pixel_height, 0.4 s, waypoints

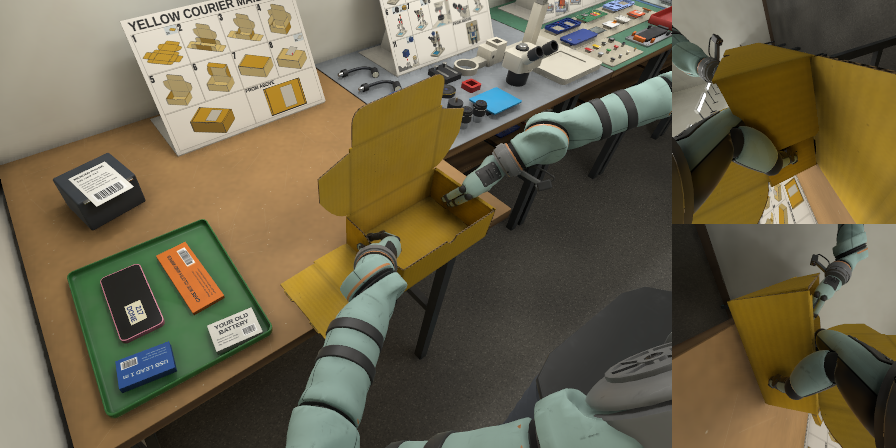R 236 612 660, -41 82 39, -76 -6 -65, 3, tips 13 31 104, 18 47 105, 4 47 106. L 54 609 533, -47 55 69, -82 1 -57, 0, tips 11 -33 103, 18 -42 105, 3 -42 104. Base. Camera 647, 0 72 69, 100 0 0

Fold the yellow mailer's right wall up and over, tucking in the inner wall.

R450199030510502505497t505536478i497473483m500482489 L363247032501500502500t504466479i496526485m502514490 B500500500
